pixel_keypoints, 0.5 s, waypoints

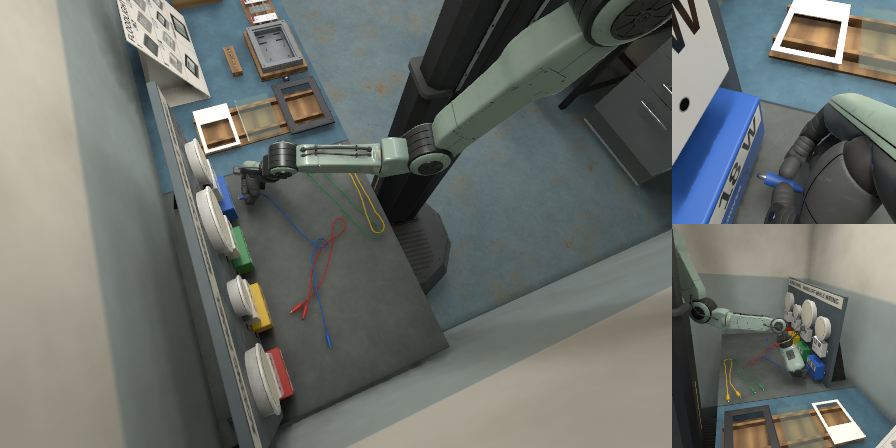R -270 -78 1000, -38 71 59, -33 -70 63, 0, tips 23 42 129, 25 66 131, 8 54 76, -14 52 67. Base. Camera 946, 7 -37 -92

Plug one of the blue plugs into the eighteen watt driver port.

R418411501410464498408454503t501507497i502492495m500501499r500500499 B500500501
